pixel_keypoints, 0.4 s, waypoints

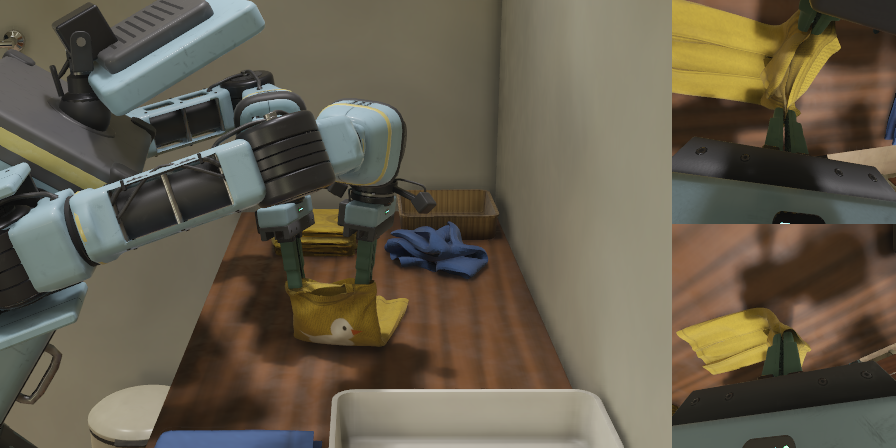R 41 81 1474, -9 97 24, -30 20 -93, 2. L -60 84 1511, 15 98 16, -31 20 -93, 5. Base. Camera 649, -2 -95 -30

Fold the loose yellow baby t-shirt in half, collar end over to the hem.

R541443519535555519531559522 L453450520463566516470559519
